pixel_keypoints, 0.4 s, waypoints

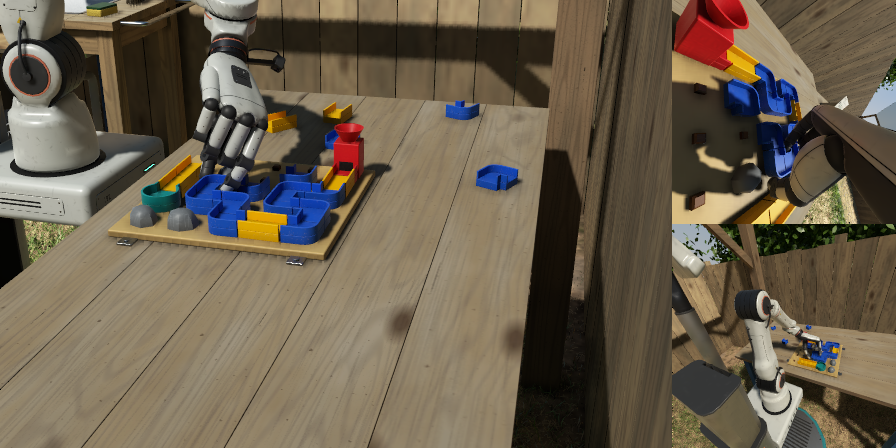R -191 -74 1376, -38 91 17, 49 35 -80, 35, tips 20 28 177, 21 105 178, 9 63 94, -14 59 83, -31 58 75. Base. Camera 545, -1 -91 -42

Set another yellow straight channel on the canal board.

R409294505378390507392406505t500500500i500500500m500499510r500499510l500499508 B500500500
